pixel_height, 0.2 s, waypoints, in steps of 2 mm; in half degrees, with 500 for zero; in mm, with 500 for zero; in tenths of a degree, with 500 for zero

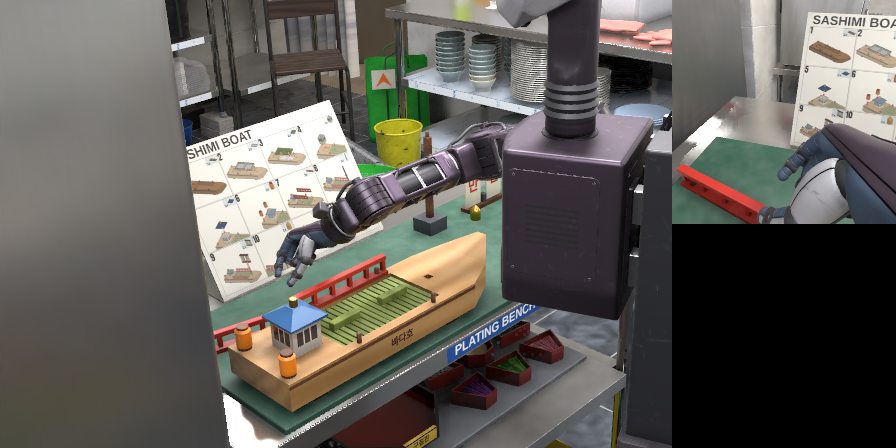R -139 733 1395, -50 80 -34, -56 1 83, 16, tips 13 19 105, 13 60 105, 5 36 62, -8 34 55, -18 32 51. Base. Camera 1673, -3 42 91, 100 7 0

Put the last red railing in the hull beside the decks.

R251294459500510501499t500499500i500500500m500500500r500500500l500500500 B501500500
